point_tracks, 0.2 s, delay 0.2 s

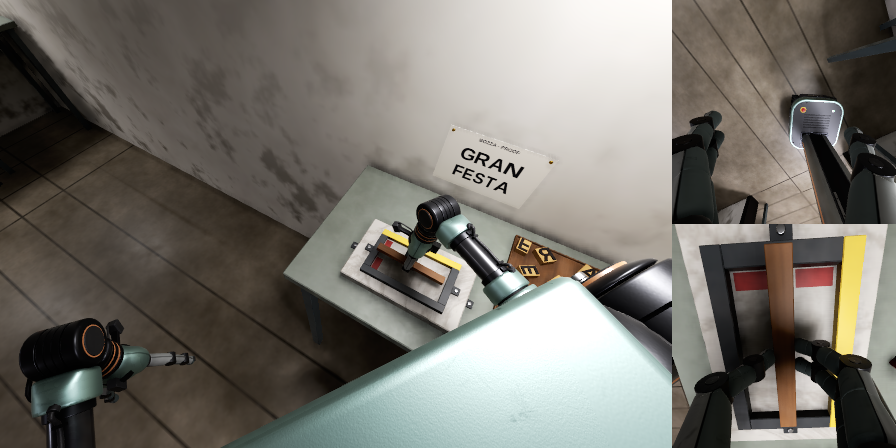R 210 107 838, -6 56 83, 52 -69 50, 17, tips 0 -17 144, 12 17 146, -12 17 146. L -382 313 605, 0 58 81, 91 -33 24, 126, tips 0 75 145, 12 -74 147, -12 -74 147. Base. Camera 1676, 0 -58 -81
0: (421.1, 238.9, 0.739)
1: (405.8, 265.2, 0.829)
2: (410.9, 255.4, 0.847)
3: (0.000, -0.017, 0.144)
4: (0.012, 0.017, 0.146)
5: (-0.012, 0.017, 0.146)
10: (114.9, 363.2, 0.508)
11: (186.8, 359.0, 0.622)
12: (111.5, 390.9, 0.588)
13: (0.000, 0.075, 0.145)
14: (0.012, -0.074, 0.147)
15: (-0.012, -0.074, 0.147)
base: (0.000, 0.000, 0.000)

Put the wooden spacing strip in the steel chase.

0: (420.5, 240.4, 0.745)
1: (406.5, 264.4, 0.839)
2: (409.5, 258.6, 0.850)
3: (0.000, -0.005, 0.140)
4: (0.012, 0.008, 0.142)
5: (-0.012, 0.008, 0.142)
10: (114.9, 363.2, 0.508)
11: (186.8, 359.0, 0.623)
12: (111.6, 390.8, 0.588)
